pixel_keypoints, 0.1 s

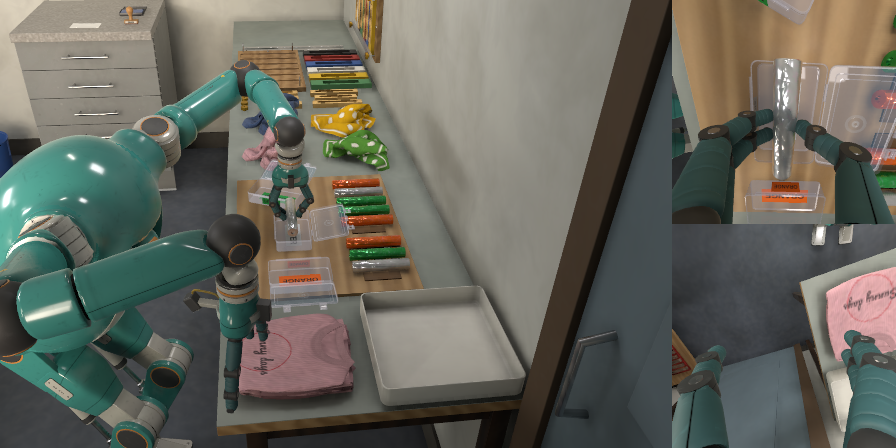R -141 218 958, -2 83 55, 14 -54 83, 126, tips 0 -75 146, 12 74 147, -12 74 147. L -116 -29 1594, -3 80 60, 99 -4 10, 22, tips 0 20 145, 12 -19 146, -12 -19 146. Base. Camera 933, 2 -83 -55

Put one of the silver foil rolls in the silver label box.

R403620500 L454426501459484501449485502t500493498i500505499m500505498 B500500500
